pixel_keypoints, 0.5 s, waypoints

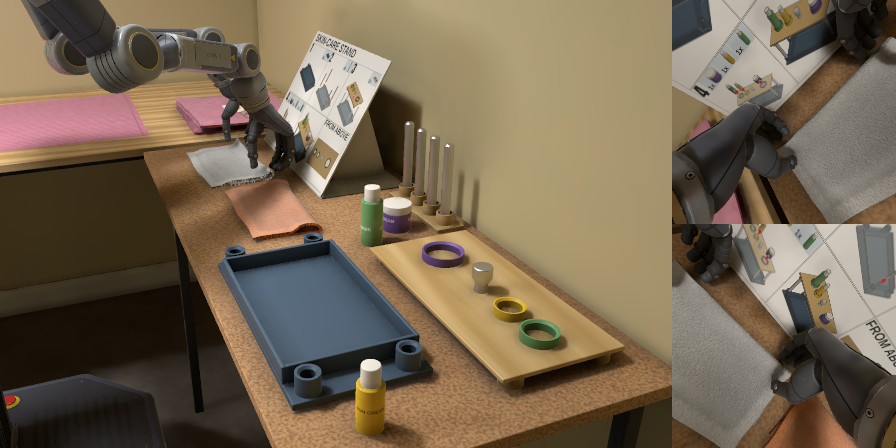R -155 -133 1479, -21 94 26, 78 0 63, 34, tips 15 22 124, 21 72 125, 4 70 125, -13 70 122, -28 70 110. L -235 -206 1641, -25 90 35, -95 -14 -29, 34, tips 15 -22 124, 21 -72 125, 4 -71 125, -13 -70 122, -28 -71 110. Base. Camera 521, -1 -91 -41

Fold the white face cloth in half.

R416311480394392478418395481t500500500i500500500m500502500r500501500l501503499 L392285481369354481394362482t500501500i500500501m500499501r500499500l501497499 B500500500
